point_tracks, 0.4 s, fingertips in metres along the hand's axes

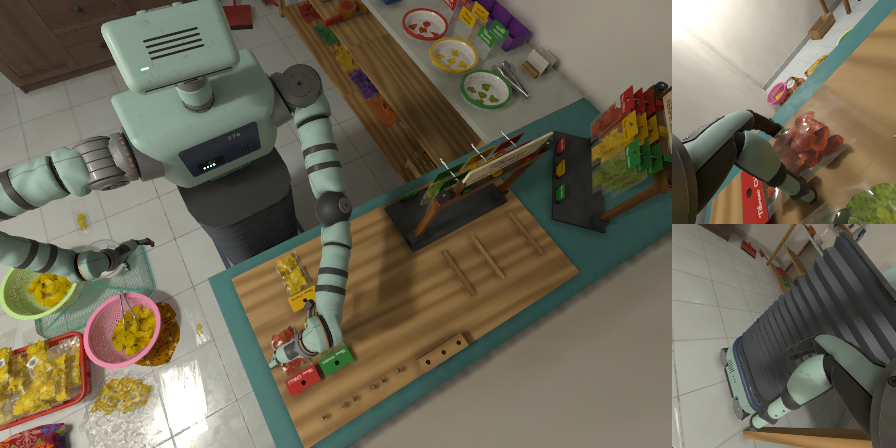R -639 104 1079, -4 42 91, 49 -79 38, 81, tips 13 -10 103, 18 89 104, 3 90 105. L -123 339 878, -4 41 91, 88 -42 23, 81, tips 13 8 104, 17 -86 105, 3 -88 105. Base. Camera 1749, 4 -41 -91
0: (117.2, 241.5, 0.969)
1: (126.6, 268.0, 1.059)
2: (148.7, 242.4, 1.098)
3 thumb: (0.013, -0.010, 0.103)
4 index: (0.018, 0.089, 0.104)
5 middle: (0.003, 0.090, 0.105)
10: (284.0, 348.6, 0.768)
11: (305.5, 341.7, 0.889)
12: (270.9, 361.2, 0.866)
13 thumb: (0.013, 0.008, 0.104)
14 index: (0.017, -0.086, 0.105)
15 middle: (0.003, -0.088, 0.105)
base: (0.000, 0.000, 0.000)

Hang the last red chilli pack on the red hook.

0: (117.3, 241.5, 0.969)
1: (126.6, 268.0, 1.059)
2: (148.7, 242.4, 1.098)
10: (283.8, 349.0, 0.768)
11: (303.0, 343.5, 0.887)
12: (273.3, 360.0, 0.868)
13 thumb: (0.013, 0.003, 0.105)
14 index: (0.018, -0.086, 0.106)
15 middle: (0.003, -0.083, 0.105)
